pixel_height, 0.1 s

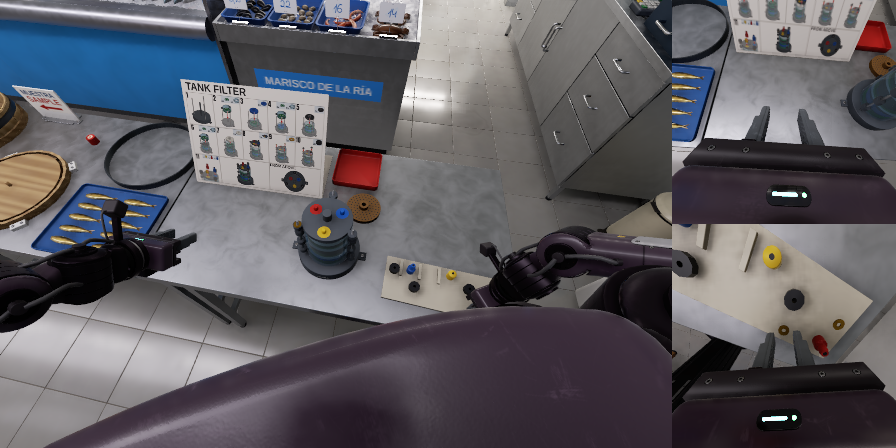R 340 670 178, 0 100 -1, 95 0 33, 26. L -336 527 292, 14 71 70, 98 0 -19, 40. Base. Head -17 58. Camera 714, 0 85 52, 100 0 0

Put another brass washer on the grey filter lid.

R477307040500500500500 L179236187500500500500 B500500500
